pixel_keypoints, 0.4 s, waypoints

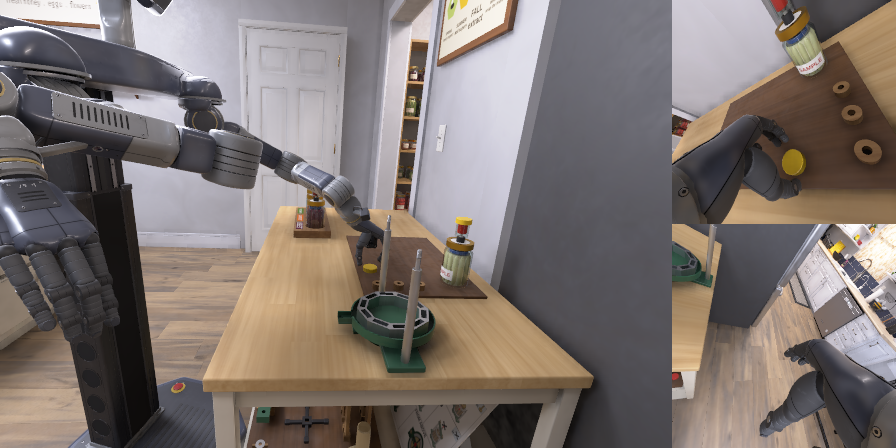R -290 87 352, -5 96 28, 87 18 -46, 96, tips 15 -12 123, 21 106 124, 4 106 125, -13 107 122, -28 104 102. L 105 107 943, -5 96 28, -90 8 -42, 58, tips 14 -10 124, 23 -83 125, 6 -84 125, -10 -40 66, -21 -39 59. Base. Camera 406, 5 -96 -28

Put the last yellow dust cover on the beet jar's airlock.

R220457502t500500500 L537495502521554499546550504t500500500i500500500m501499500r500500500l501500499 B500500500
